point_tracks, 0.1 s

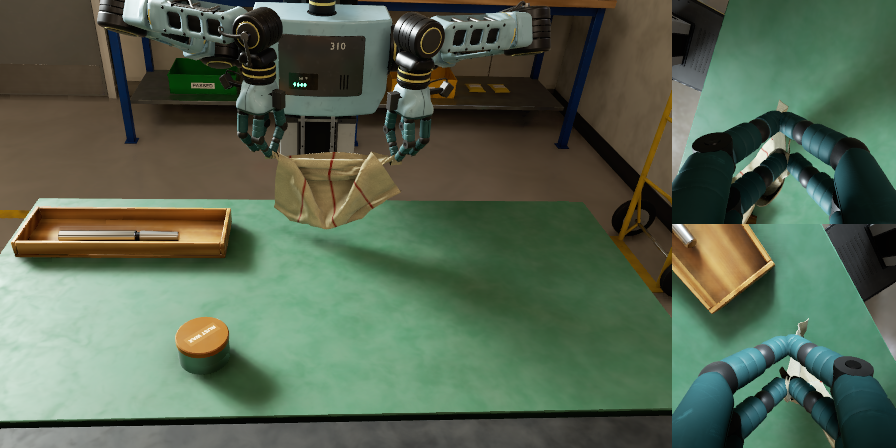R -142 -148 1126, -4 83 56, 53 -46 71, 0, tips 18 -2 131, 19 6 133, -19 11 131, -19 -4 131. L 133 -143 1138, -5 83 56, 47 51 -72, 0, tips 18 2 131, 19 -7 133, -19 -5 132, -19 9 132. Base. Camera 706, 4 -83 -56
0: (258.7, 85.7, 1.059)
1: (257.4, 147.6, 1.119)
2: (263.9, 143.9, 1.133)
3: (0.018, -0.002, 0.131)
4: (0.019, 0.006, 0.133)
5: (-0.019, 0.011, 0.131)
6: (-0.019, -0.004, 0.131)
10: (411.1, 90.1, 1.071)
11: (406.7, 151.5, 1.130)
12: (400.9, 147.1, 1.145)
13: (0.018, 0.002, 0.131)
14: (0.019, -0.007, 0.133)
15: (-0.019, -0.005, 0.132)
16: (-0.019, 0.009, 0.132)
base: (0.000, 0.000, 0.000)

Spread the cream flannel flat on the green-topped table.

0: (255.3, 94.4, 1.022)
1: (254.9, 158.3, 1.081)
2: (260.4, 153.7, 1.097)
3: (0.019, 0.029, 0.107)
4: (0.019, -0.041, 0.089)
5: (-0.019, -0.032, 0.095)
6: (-0.019, 0.037, 0.092)
10: (417.1, 98.6, 1.034)
11: (412.1, 161.8, 1.093)
12: (407.2, 157.0, 1.109)
13: (0.018, -0.029, 0.107)
14: (0.019, 0.039, 0.090)
15: (-0.019, 0.039, 0.091)
16: (-0.019, -0.038, 0.091)
